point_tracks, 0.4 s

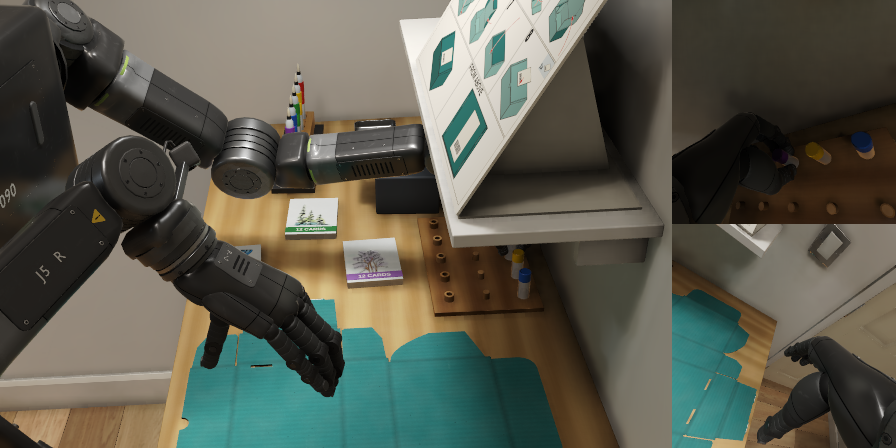R -62 130 815, 5 84 54, 98 5 -17, 96, tips 15 -12 123, 21 106 124, 4 106 125, -13 107 122, -28 104 102. L 274 34 1362, 5 84 54, -93 24 -29, 9, tips 16 -35 124, 24 -59 125, 7 -58 125, -10 -40 61, -21 -40 56. Base. Camera 807, -5 -84 -54
0: (256.0, 256.3, 0.750)
1: (209.6, 356.4, 0.825)
2: (329.6, 365.5, 0.806)
3: (0.015, -0.012, 0.123)
4: (0.021, 0.106, 0.124)
5: (0.004, 0.106, 0.125)
6: (-0.013, 0.107, 0.122)
7: (-0.028, 0.104, 0.102)
10: (513.9, 178.3, 1.297)
11: (501.4, 247.0, 1.358)
12: (517.4, 242.4, 1.366)
13: (0.016, -0.035, 0.124)
14: (0.024, -0.059, 0.125)
15: (0.007, -0.058, 0.125)
16: (-0.010, -0.040, 0.061)
17: (-0.021, -0.040, 0.056)
base: (0.000, 0.000, 0.000)

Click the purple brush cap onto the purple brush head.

10: (509.8, 174.4, 1.293)
11: (503.6, 242.5, 1.356)
12: (514.8, 238.9, 1.361)
13: (0.017, -0.048, 0.120)
14: (0.022, -0.051, 0.122)
15: (0.006, -0.051, 0.122)
16: (-0.010, -0.041, 0.057)
17: (-0.021, -0.041, 0.052)
